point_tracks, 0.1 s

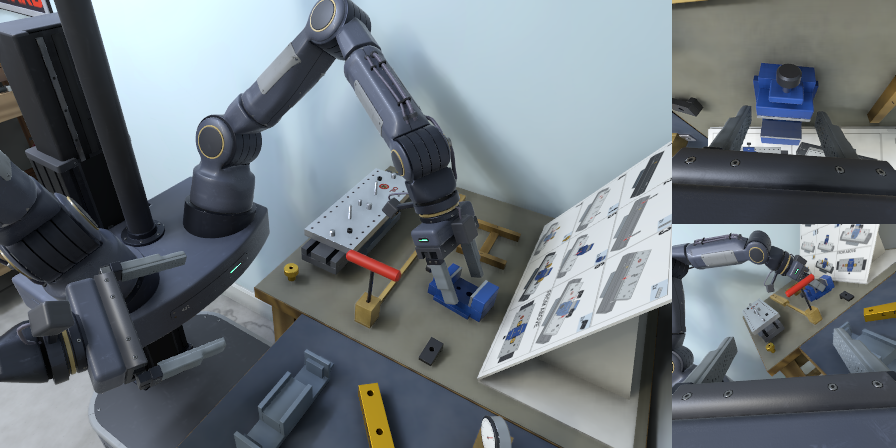R -168 92 533, 78 -21 59, 49 79 -36, 110. L 206 95 731, 36 90 25, 67 -44 60, 72. Base. Camera 547, 2 -80 -60
0: (79.6, 338.3, 0.462)
1: (172.7, 256.1, 0.556)
2: (214.4, 350.4, 0.509)
10: (440.1, 214.8, 0.700)
11: (475.9, 267.7, 0.758)
12: (447.2, 297.0, 0.703)
base: (0.000, 0.000, 0.000)

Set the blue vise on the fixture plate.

0: (79.4, 338.3, 0.462)
1: (172.6, 256.2, 0.556)
2: (214.3, 350.4, 0.509)
10: (438.9, 219.6, 0.706)
11: (474.6, 271.7, 0.764)
12: (446.0, 301.1, 0.709)
